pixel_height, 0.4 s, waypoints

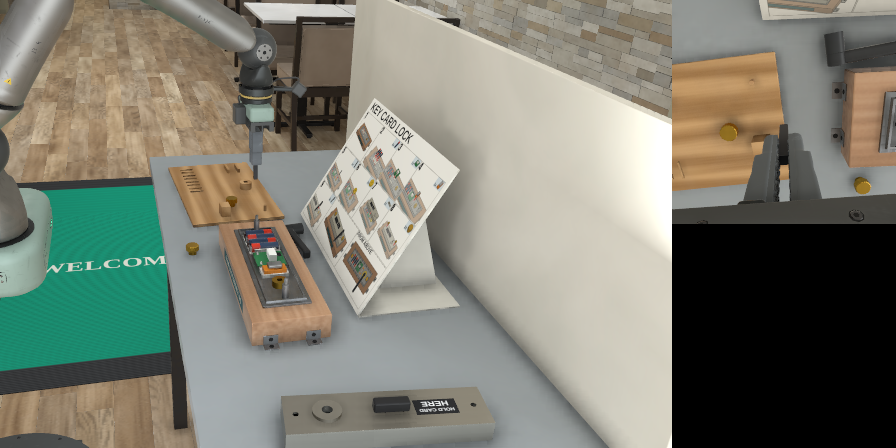R -133 507 1372, 1 100 0, 32 0 -95, 7. Base. Camera 656, 3 43 90, 100 -6 0

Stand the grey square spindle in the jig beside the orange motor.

R264183150500502500493
